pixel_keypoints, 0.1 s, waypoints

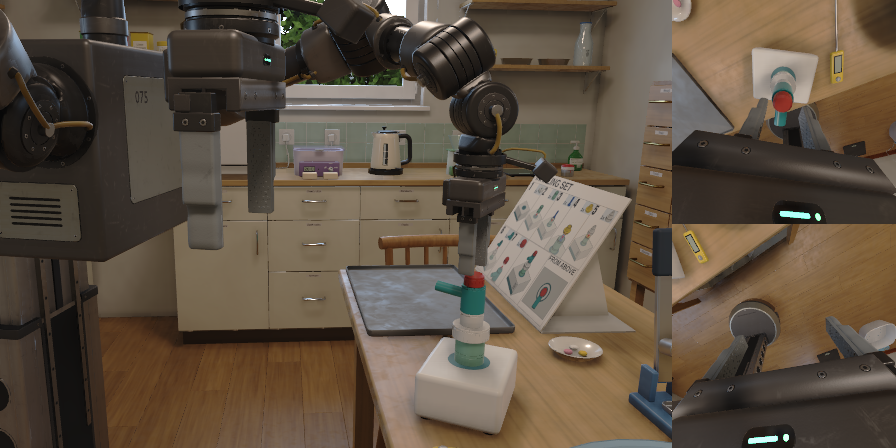R -72 -9 419, -1 98 21, -16 21 -96, 110. L 192 52 807, -1 98 21, -53 18 -83, 45. Base. Camera 442, 1 -98 -21

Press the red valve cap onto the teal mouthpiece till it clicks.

R395223500 L610404505592543486618522522 B500500500
